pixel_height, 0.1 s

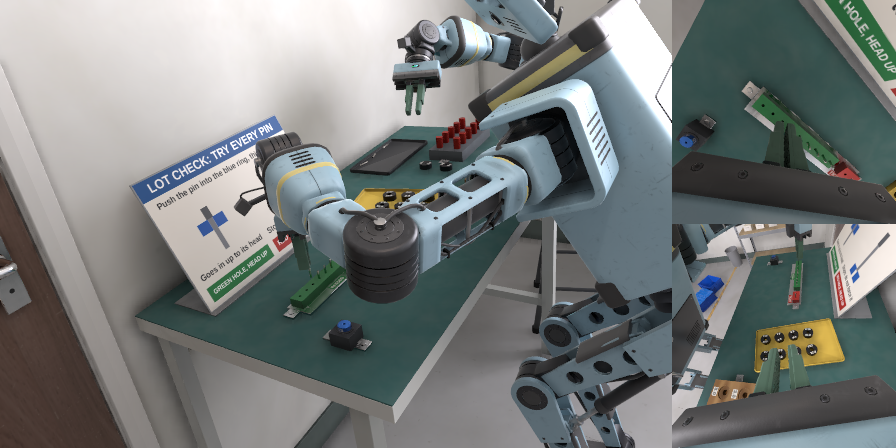R 129 368 1318, -25 64 -72, -95 -1 32, 13. L -140 503 893, 0 100 -1, 7 1 100, 3. Base. Camera 575, -7 44 90, 99 16 0

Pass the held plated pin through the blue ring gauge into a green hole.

R412108207 L304264065500500500497 B500500500
